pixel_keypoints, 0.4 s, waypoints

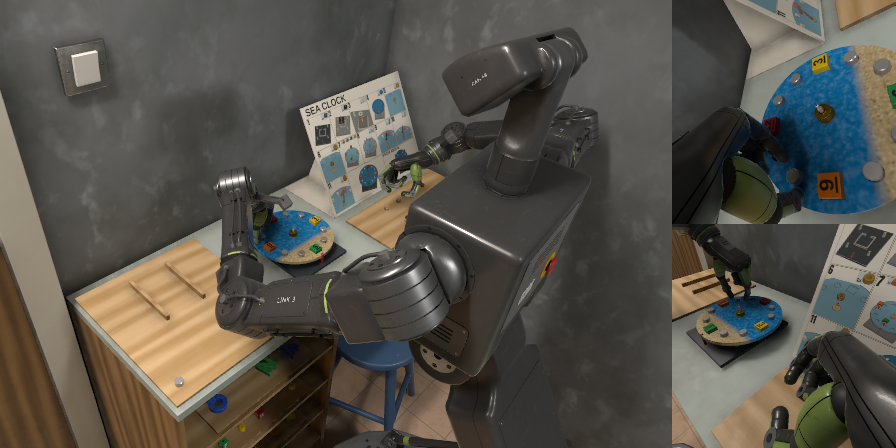R 152 -71 1379, -30 95 -2, -95 -30 10, 13, tips 17 27 107, 17 67 108, 6 43 74, -10 40 66, -21 39 60. L -178 22 1279, -10 80 60, -29 55 -78, 16, tips 15 -26 124, 15 -70 125, 7 -44 68, -10 -41 60, -21 -40 55. Base. Camera 864, 9 -79 -61

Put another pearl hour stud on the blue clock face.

R571392500565461500550454500t500500500i501500500m499500500r500500500l500500500 L426441490421511488429497492t500501500i500499500m500501505r500500505l501501505 B500500500
